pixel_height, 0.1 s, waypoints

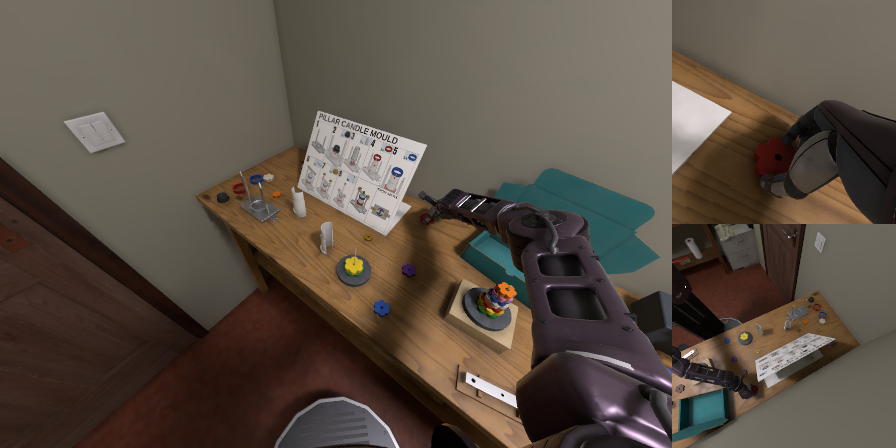R 324 555 562, -24 95 20, 65 0 76, 23, tips 13 14 104, 13 63 105, 5 37 60, -8 34 53, -18 33 48. Base. Camera 571, 0 72 69, 100 0 0

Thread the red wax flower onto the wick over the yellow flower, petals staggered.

R426213057500500500486t501515497i502485497m500500497r500500498l501500498 B500500500
